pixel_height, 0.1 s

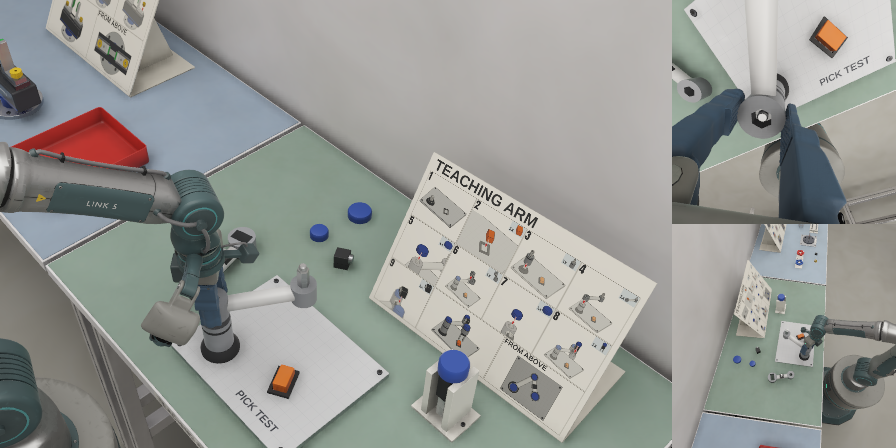R -199 1007 804, 0 100 0, -3 0 -100, 49. Base. Camera 1134, 0 70 71, 100 0 0

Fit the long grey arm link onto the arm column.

R211318122500500500490
